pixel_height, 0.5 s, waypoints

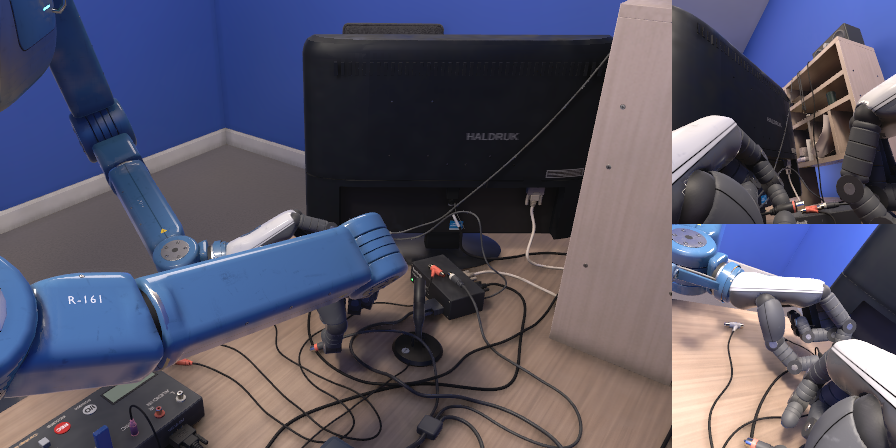R -11 616 768, -6 99 9, -8 -10 99, 9, tips 24 44 154, 25 88 157, 9 61 105, -14 57 93, -30 56 84. L 6 586 902, 88 46 -13, -47 78 -41, 0, tips 25 -55 153, 27 -78 156, 9 -64 89, -15 -61 80, -31 -59 72. Camera 659, 0 48 88, 100 0 0

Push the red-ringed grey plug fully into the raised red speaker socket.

R325349006496501488500t500499500i500500500m500500500r500500499l500500500 L338268072t504483491i504519488m500500500r501500500l501500500
